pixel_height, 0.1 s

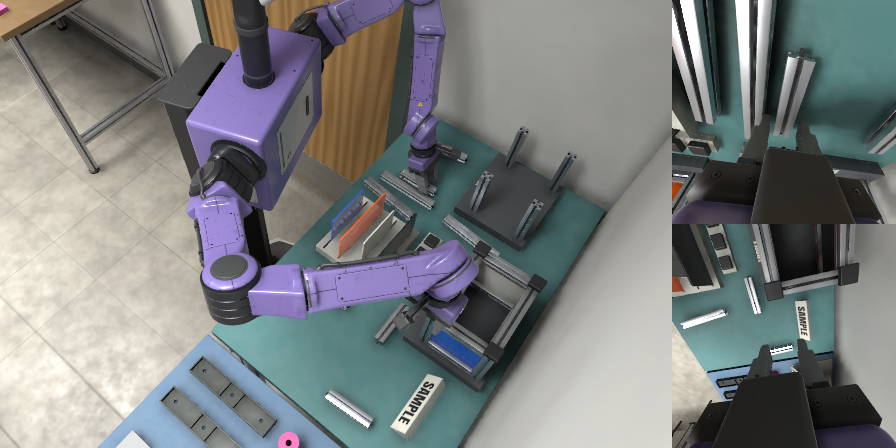R 185 942 384, 1 100 0, 78 0 -62, 38. L 276 1204 903, 22 96 -17, 62 0 79, 38. Base. Camera 1239, 1 84 54, 100 -1 0

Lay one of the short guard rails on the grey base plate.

R426318297 L426185022500500500500 B500500500
